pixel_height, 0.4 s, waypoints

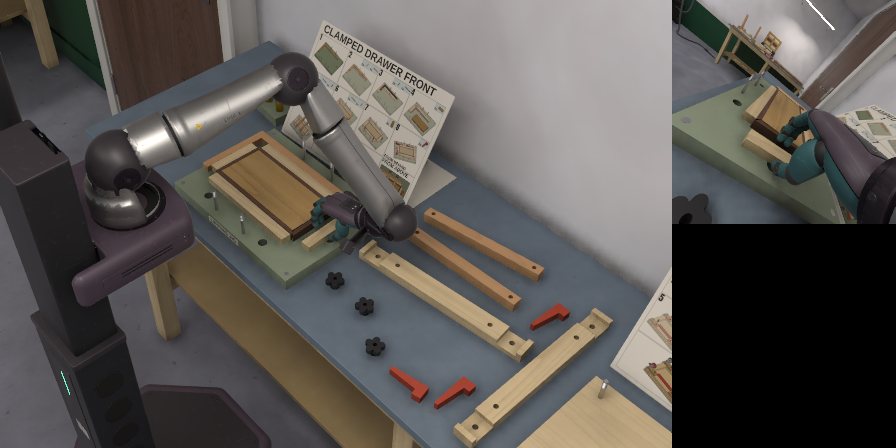R -28 1384 1360, -30 91 29, -65 -42 64, 30, tips 15 24 124, 23 69 125, 7 69 126, -10 43 56, -22 42 51. Base. Camera 1440, 0 71 70, 100 0 0

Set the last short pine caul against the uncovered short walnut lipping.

R317221056500500500501t500500500i500500500m500501500r500498504l500499501 B500500500
